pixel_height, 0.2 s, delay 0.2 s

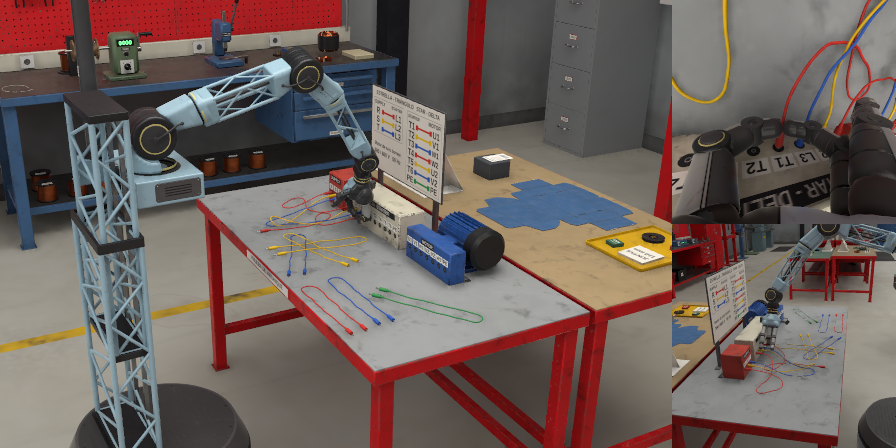R 74 1173 2954, -11 94 33, -54 -33 77, 0, tips 0 -14 159, 30 101 174, 0 8 160, -30 95 176. Camera 1222, 0 38 93, 100 0 0

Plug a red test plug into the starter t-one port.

R357215051500500499501t500508494i500506496m500488492r500501499
